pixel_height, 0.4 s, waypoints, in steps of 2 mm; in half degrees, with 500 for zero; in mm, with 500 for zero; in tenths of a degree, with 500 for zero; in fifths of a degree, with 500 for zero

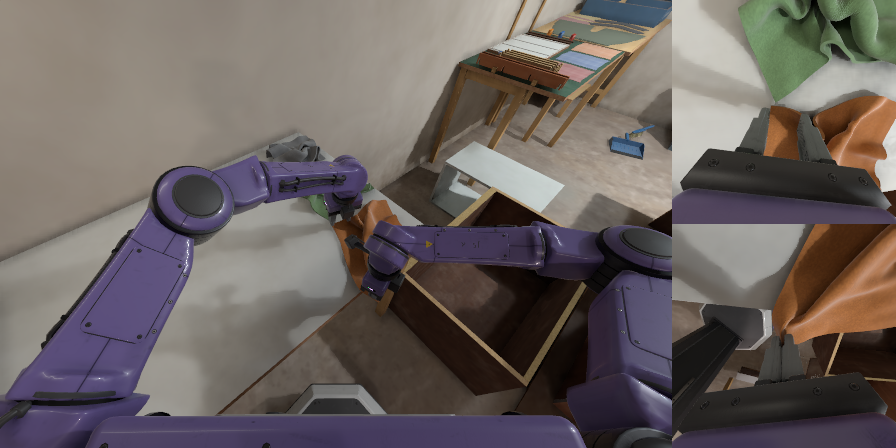R 98 584 249, 0 100 0, 55 0 84, 5. L 11 584 486, -8 98 20, 94 0 34, 41. Base. Head 0 52. Camera 1426, 0 78 62, 100 0 0

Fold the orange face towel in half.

R375291421500500500502 L340221413500500500500 B500500500 E500500
